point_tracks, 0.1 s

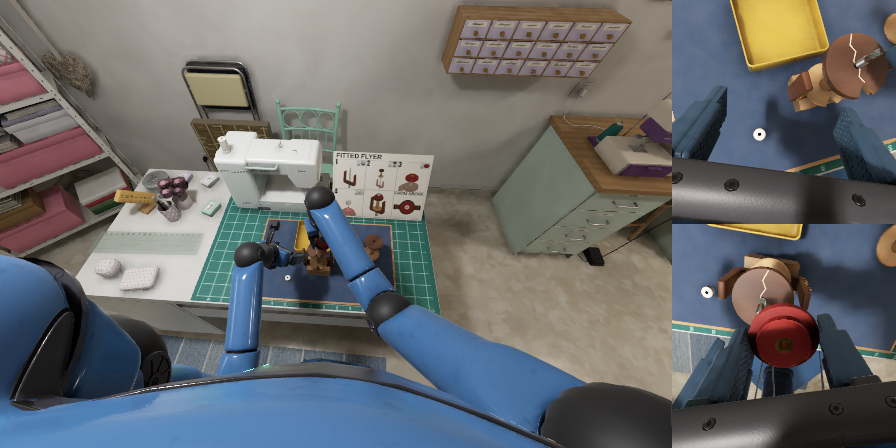R -43 57 834, -1 53 85, 96 -23 15, 57. L -161 94 857, 26 5 96, 89 38 -26, 94. Base. Camera 977, 0 -56 -83
0: (320.4, 220.7, 0.733)
1: (310.6, 243.0, 0.829)
2: (333.2, 237.4, 0.840)
10: (269.5, 252.8, 0.741)
11: (301.9, 257.6, 0.842)
12: (273.7, 244.0, 0.871)
base: (0.000, 0.000, 0.000)

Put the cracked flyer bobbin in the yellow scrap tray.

0: (333.5, 227.5, 0.715)
1: (323.6, 244.8, 0.820)
2: (343.8, 241.1, 0.826)
10: (281.5, 246.8, 0.737)
11: (313.0, 253.1, 0.836)
12: (285.0, 238.3, 0.868)
